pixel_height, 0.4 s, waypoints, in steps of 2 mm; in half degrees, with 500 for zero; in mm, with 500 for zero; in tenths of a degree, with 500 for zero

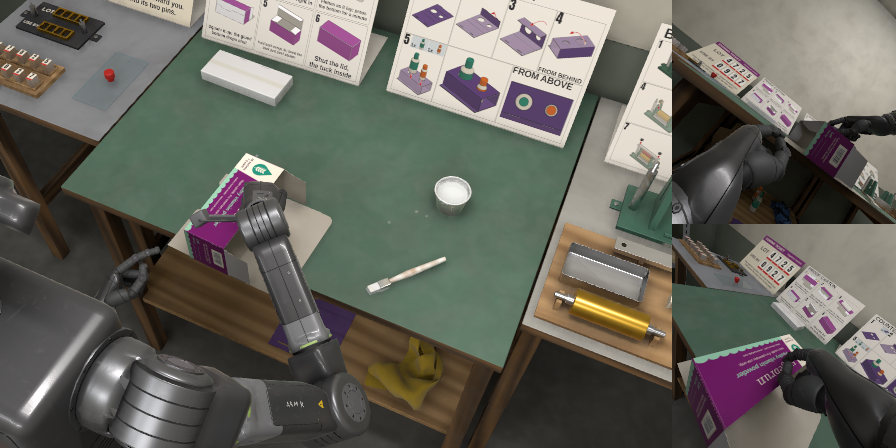R -140 1091 803, -11 98 16, -1 -16 99, 0, tips 32 78 95, 29 110 121, 5 40 64, -10 38 59, -22 37 54. L -329 1205 735, 99 1 15, 13 37 -92, 0, tips 33 -78 94, 29 -110 122, 5 -40 64, -10 -38 59, -22 -37 54. Base. Camera 1976, 1 81 59, 100 -1 0

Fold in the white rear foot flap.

R253222441498500500500t500500501i499494502m500500500r500500500l500500500 L175280378500500500500t501499500m500500501r500500500l500500500 B500500500
